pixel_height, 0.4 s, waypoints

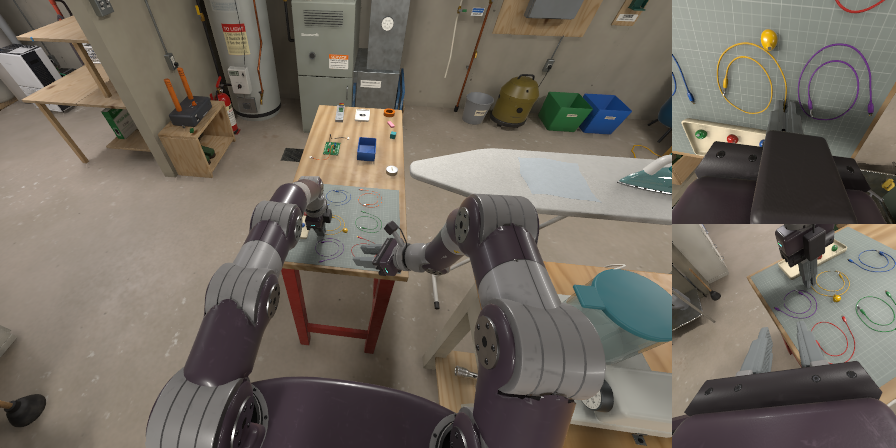R 75 687 480, -71 56 43, 51 -1 86, 36. L -52 774 642, 10 99 11, -21 13 -97, 5. Camera 792, 0 75 66, 100 0 0

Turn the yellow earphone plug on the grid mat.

R361254106 L319231020505552503496
